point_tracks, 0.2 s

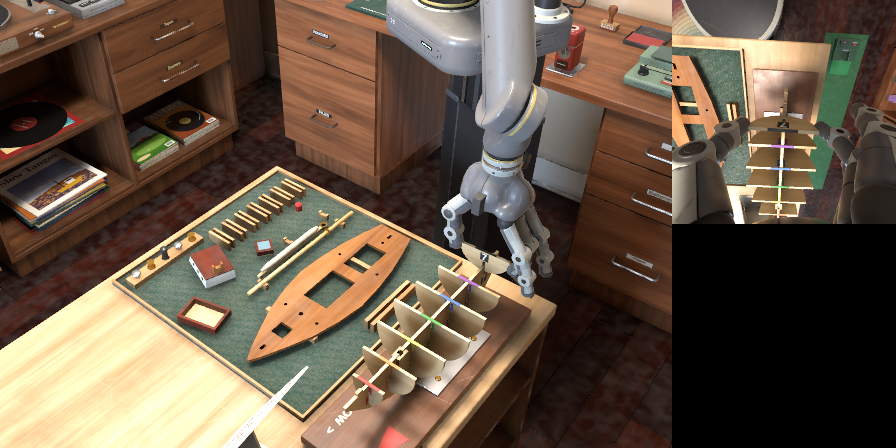R 253 47 1210, 1 77 64, 77 40 -50, 87, tips 0 -58 176, 30 95 176, 0 52 178, -30 94 176. Base. Camera 1806, -2 -76 -64
0: (495.1, 194.0, 1.133)
1: (458.5, 237.7, 1.236)
2: (513.8, 264.6, 1.183)
3: (0.000, -0.058, 0.176)
4: (0.030, 0.095, 0.176)
5: (0.000, 0.052, 0.178)
6: (-0.030, 0.094, 0.176)
base: (0.000, 0.000, 0.000)

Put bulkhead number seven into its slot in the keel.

0: (497.0, 198.7, 1.133)
1: (462.5, 242.0, 1.234)
2: (509.6, 266.5, 1.190)
3: (0.000, -0.048, 0.176)
4: (0.030, 0.096, 0.176)
5: (0.000, 0.037, 0.177)
6: (-0.030, 0.095, 0.176)
